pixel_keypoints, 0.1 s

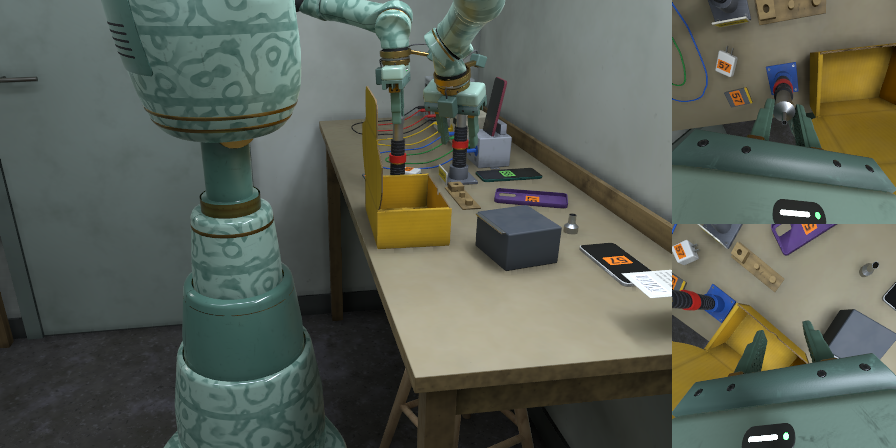R 251 -173 1245, 22 75 62, 84 19 -52, 51. L 144 -248 1416, 8 92 38, -26 38 -89, 28. Base. Camera 1346, -3 -92 -39

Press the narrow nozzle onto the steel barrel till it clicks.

R616294500 L558262501559345504561339497 B500500500
